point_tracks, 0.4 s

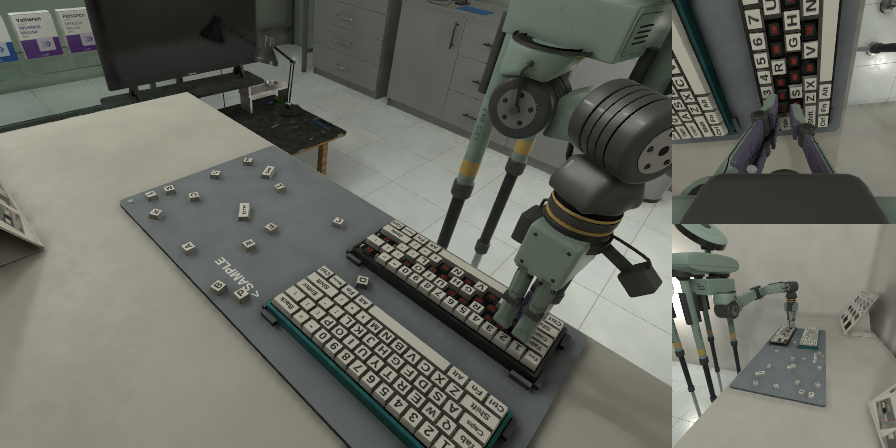R 227 112 492, -8 78 62, 77 -35 53, 15. Camera 440, 8 -78 -62
0: (563.2, 241.3, 0.417)
1: (512.8, 321.6, 0.483)
2: (527.9, 308.3, 0.502)

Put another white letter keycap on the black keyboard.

0: (471.2, 193.2, 0.474)
1: (430.2, 268.0, 0.543)
2: (460.1, 263.3, 0.555)
